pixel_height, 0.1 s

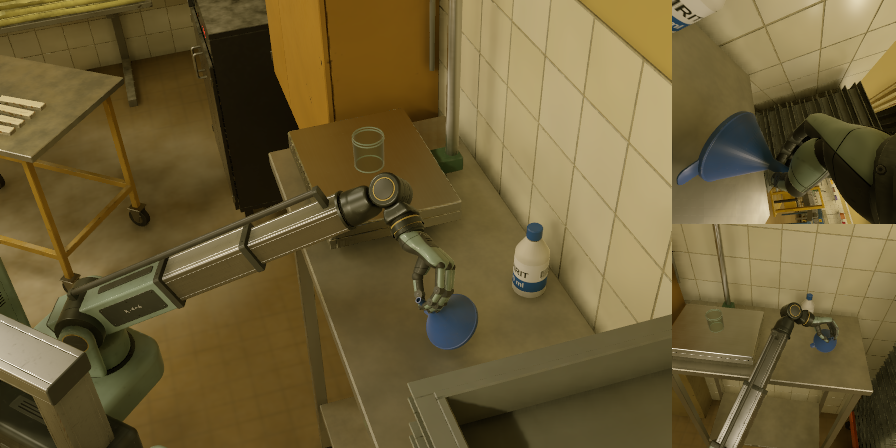R 97 1170 1133, -18 76 -62, 81 -24 -53, 12, tips 17 31 124, 21 60 125, 4 55 126, -12 54 121. Camera 1302, -4 65 76, 100 7 0

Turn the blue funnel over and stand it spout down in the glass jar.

R420293131525497469488t497511497i500496499m500494497r500500500
